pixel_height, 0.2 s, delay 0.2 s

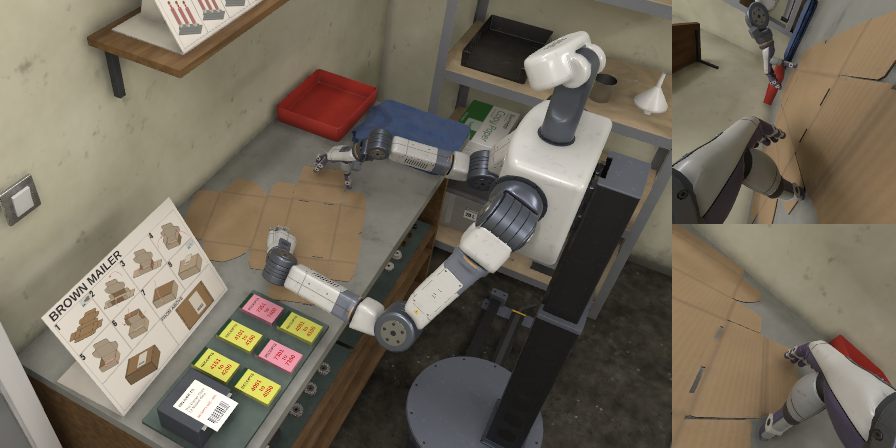R 58 1325 1586, -15 98 8, -87 -17 46, 96, tips 15 -13 123, 21 106 124, 4 106 125, -13 107 122, -28 104 102. L -97 1317 1236, -36 84 42, -34 30 -89, 80, tips 14 -3 126, 21 -97 127, 4 -99 125, -12 -100 122, -28 -100 105. Base. Camera 1346, 4 69 72, 100 -5 0

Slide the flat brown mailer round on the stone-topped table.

R332178013500500500500t500501500i500500500m500500500r500500500 L275257017499501500512t501512498i500498498m500499500r500500500l500500500 B500500500
